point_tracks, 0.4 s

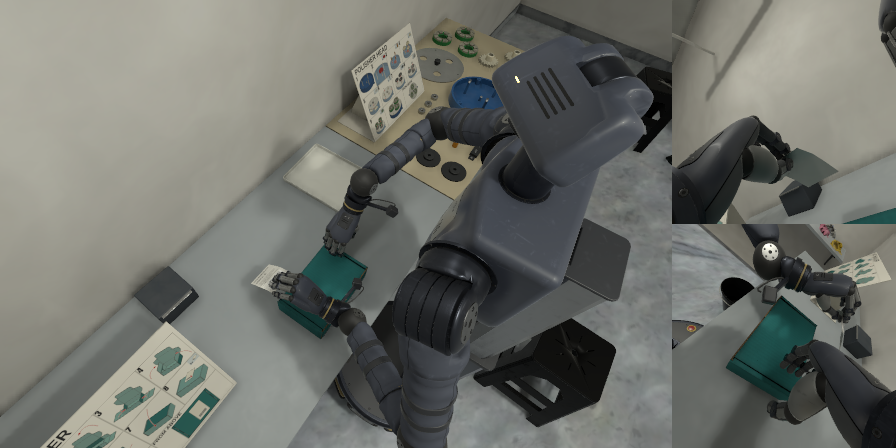R 30 60 1082, 2 43 90, -57 75 -34, 52, tips 15 13 125, 21 80 125, 4 80 125, -12 81 122, -27 83 109. L -149 149 967, -84 -13 52, 33 64 69, 0, tips 15 -42 124, 21 -52 125, 4 -54 125, -12 -51 121, -27 -50 109. Base. Camera 1077, 6 -52 -85
0: (345.3, 226.3, 0.973)
1: (351.7, 233.8, 1.094)
2: (338.2, 252.4, 1.069)
3: (0.015, 0.013, 0.125)
4: (0.021, 0.080, 0.125)
5: (0.004, 0.080, 0.125)
6: (-0.012, 0.081, 0.122)
7: (-0.027, 0.083, 0.109)
10: (315.8, 288.7, 0.904)
11: (281.0, 280.6, 0.974)
12: (277.7, 276.6, 0.961)
13: (0.015, -0.042, 0.124)
14: (0.021, -0.052, 0.125)
15: (0.004, -0.054, 0.125)
16: (-0.012, -0.051, 0.121)
17: (-0.027, -0.050, 0.109)
base: (0.000, 0.000, 0.000)

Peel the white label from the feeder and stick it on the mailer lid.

0: (345.4, 226.2, 0.973)
1: (351.7, 233.7, 1.094)
2: (338.2, 252.4, 1.069)
3: (0.015, 0.013, 0.124)
4: (0.021, 0.081, 0.125)
5: (0.004, 0.081, 0.125)
7: (-0.028, 0.084, 0.109)
10: (339.0, 284.5, 0.913)
11: (302.6, 277.0, 0.982)
12: (299.7, 273.0, 0.968)
13: (0.016, -0.053, 0.120)
14: (0.020, -0.043, 0.122)
15: (0.004, -0.050, 0.123)
